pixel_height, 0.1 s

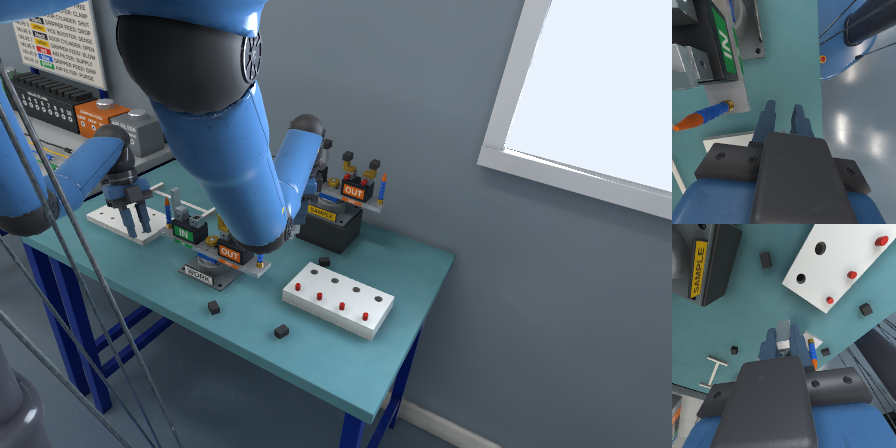R -34 593 930, -4 100 6, 25 7 -97, 19. L -423 676 936, 24 94 -24, -71 0 -71, 25. Base. Camera 779, 5 55 84, 100 -10 0

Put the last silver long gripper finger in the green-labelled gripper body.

R275205201500521500481 L138229103 B500500500
